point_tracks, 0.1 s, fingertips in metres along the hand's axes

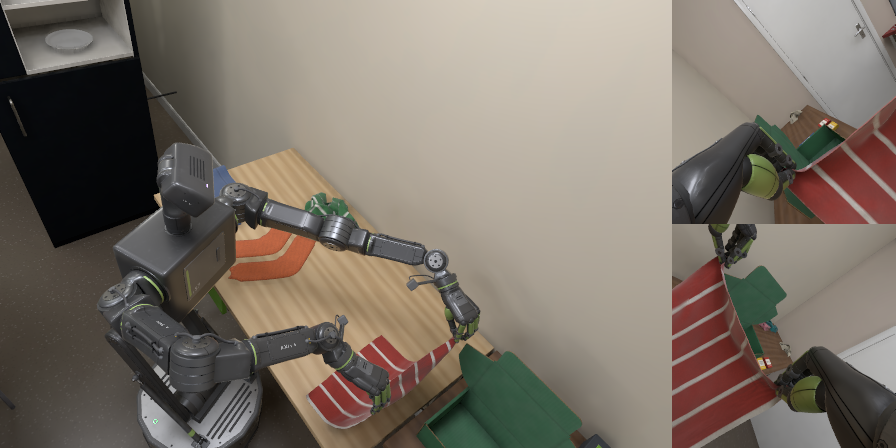R 97 430 1121, 13 89 43, 96 1 -29, 0, tips 16 49 123, 23 55 127, 4 49 124, -13 47 121, -28 49 110. L 341 315 1271, 13 89 44, -48 -33 81, 0, tips 16 -37 123, 23 -46 124, 4 -45 125, -12 -47 122, -27 -49 110. Base. Camera 2217, 14 -68 -72
0: (370.3, 361.8, 1.069)
1: (370.9, 398.7, 1.124)
2: (378.9, 399.7, 1.118)
3 thumb: (0.016, 0.049, 0.123)
4 index: (0.023, 0.055, 0.127)
5 middle: (0.004, 0.049, 0.124)
6 ring: (-0.013, 0.047, 0.121)
7 little: (-0.028, 0.049, 0.110)
10: (457.9, 301.5, 1.218)
11: (455.8, 334.9, 1.279)
12: (460.8, 338.8, 1.263)
13 thumb: (0.016, -0.037, 0.123)
14 index: (0.023, -0.046, 0.124)
15 middle: (0.004, -0.045, 0.125)
16 ring: (-0.012, -0.047, 0.122)
17 little: (-0.027, -0.049, 0.110)
base: (0.000, 0.000, 0.000)

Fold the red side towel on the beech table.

0: (370.2, 362.2, 1.071)
1: (370.8, 399.1, 1.126)
2: (378.8, 400.1, 1.120)
3 thumb: (0.020, 0.082, 0.102)
4 index: (0.018, 0.028, 0.114)
5 middle: (0.005, 0.040, 0.119)
10: (457.7, 302.0, 1.220)
11: (455.6, 335.3, 1.281)
12: (460.6, 339.2, 1.265)
13 thumb: (0.017, -0.049, 0.119)
14 index: (0.020, -0.037, 0.120)
15 middle: (0.005, -0.042, 0.122)
17 little: (-0.028, -0.050, 0.110)
